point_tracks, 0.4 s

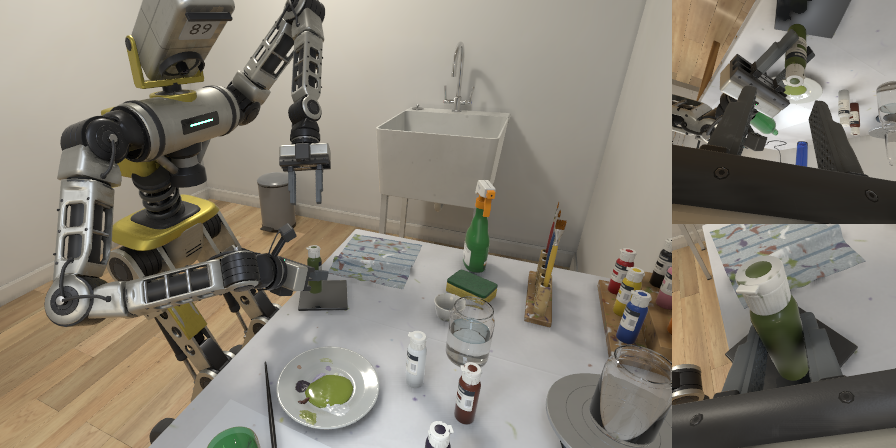R -43 107 881, 60 11 79, 77 18 -61, 29. L -67 -56 900, 3 98 -20, 100 -4 -8, 46. Camera 556, -2 -90 -44
0: (275.5, 270.9, 0.786)
1: (307.0, 269.2, 0.896)
2: (323.6, 274.9, 0.866)
10: (304.4, 146.9, 0.924)
11: (319.7, 196.9, 0.898)
12: (290.2, 198.4, 0.903)

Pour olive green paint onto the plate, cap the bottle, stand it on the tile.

0: (284.5, 278.0, 0.815)
1: (317.0, 268.9, 0.920)
2: (329.9, 275.0, 0.896)
10: (306.9, 143.0, 0.932)
11: (321.7, 193.1, 0.908)
12: (292.3, 193.5, 0.908)
